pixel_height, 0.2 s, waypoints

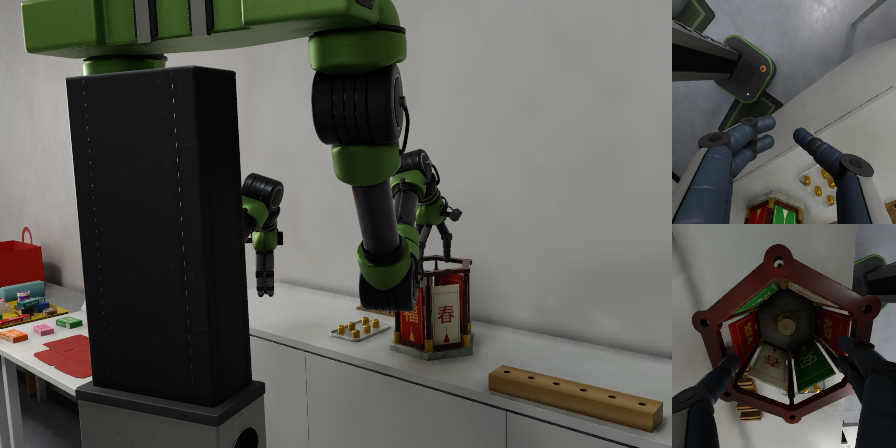R 218 301 1471, 2 100 1, -70 2 -71, 107, tips 0 -58 147, 12 66 147, -12 66 146. L -175 349 1443, -2 100 -9, -7 9 99, 19, tips 0 19 145, 12 -18 147, -12 -18 146. Base. Camera 509, 0 14 99, 100 3 0

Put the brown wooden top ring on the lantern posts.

R432264196500500500520t500460483i500530485m500537481 L265288160500500500501t500500500i500500499m500500500 B500500500
